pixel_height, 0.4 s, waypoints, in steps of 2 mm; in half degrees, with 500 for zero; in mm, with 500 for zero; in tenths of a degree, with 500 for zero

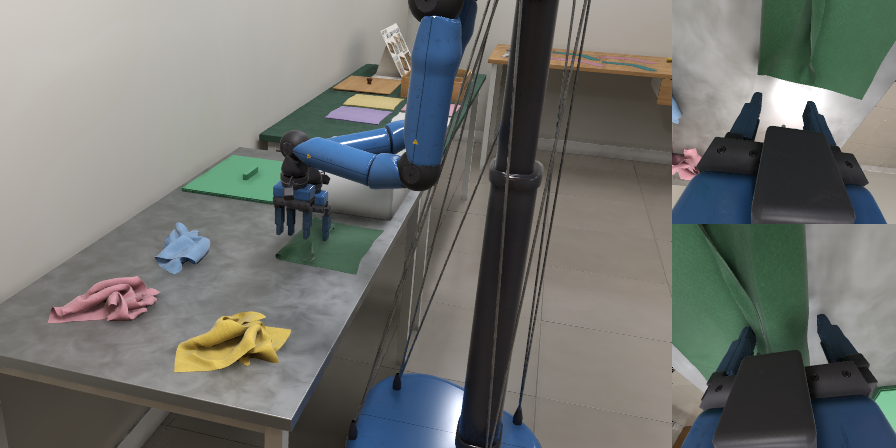R -45 796 1850, 0 100 0, -96 0 28, 90. L -80 720 1680, -1 100 0, 96 1 -28, 60. Base. Camera 1612, 2 38 92, 100 -4 0

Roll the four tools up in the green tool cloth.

R306231408500501500492 B500500500
